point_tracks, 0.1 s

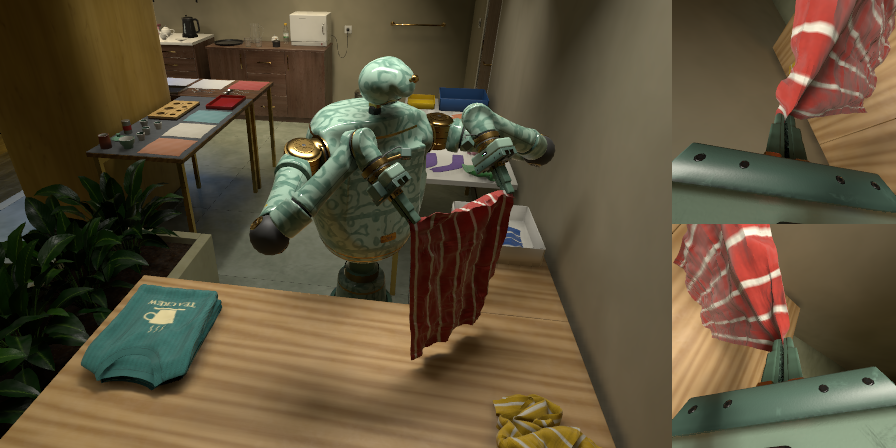R 174 -12 1037, 58 80 -10, 32 -35 -88, 3. L 434 -86 1164, 29 92 -25, -33 34 88, 2. Base. Camera 1801, 0 -86 -51
0: (380.5, 175.7, 1.050)
1: (409.8, 219.7, 1.047)
2: (414.5, 216.1, 1.027)
10: (488.7, 147.3, 1.193)
11: (503.4, 190.9, 1.174)
12: (509.2, 187.4, 1.154)
base: (0.000, 0.000, 0.000)

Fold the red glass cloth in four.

0: (380.4, 175.5, 1.050)
1: (409.4, 219.7, 1.049)
2: (414.7, 215.6, 1.027)
10: (488.6, 147.1, 1.194)
11: (503.7, 190.5, 1.173)
12: (508.8, 187.3, 1.155)
base: (0.002, -0.003, -0.096)
